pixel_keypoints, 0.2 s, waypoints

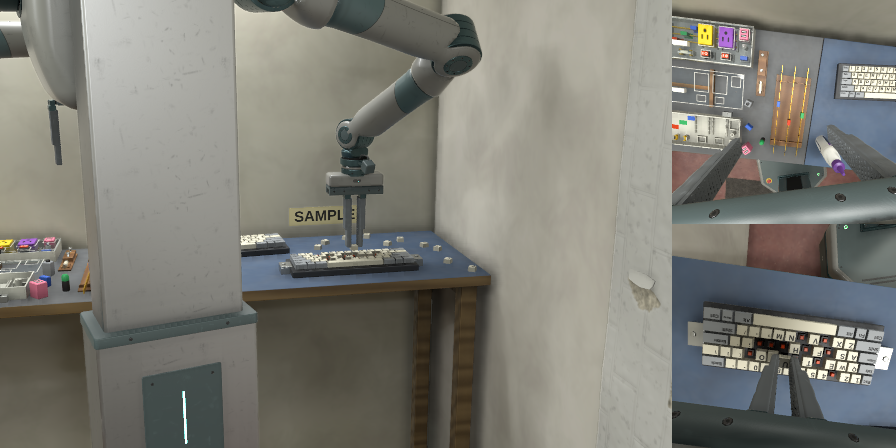R 43 42 1835, -1 97 24, -98 4 -19, 16. L -547 -150 1716, 0 97 23, 89 -10 44, 128. Base. Camera 1334, 0 -97 -24

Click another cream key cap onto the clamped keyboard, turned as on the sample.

R517451500523524500512525500 L252318500 B500500500
